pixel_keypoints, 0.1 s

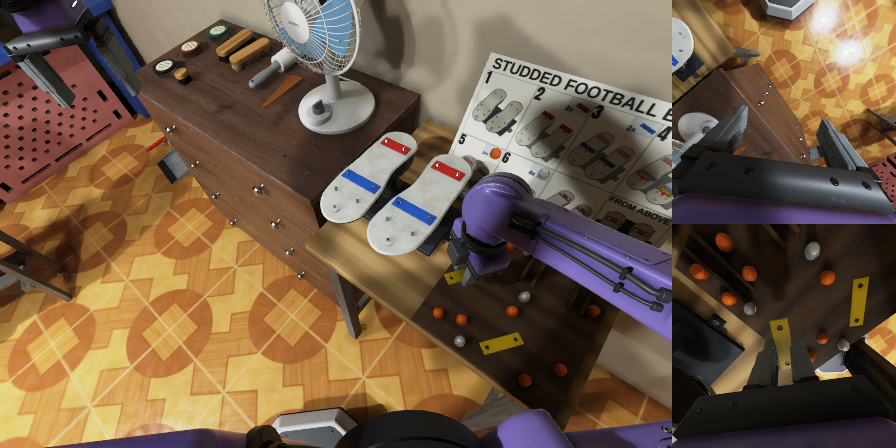R 241 88 636, 12 54 83, 24 80 -56, 21. L -346 -196 502, 13 55 83, -99 15 5, 94. Base. Camera 681, -13 -55 -83

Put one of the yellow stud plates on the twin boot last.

R643477406626530413629546430 L192165501226308501300288501 B500500500
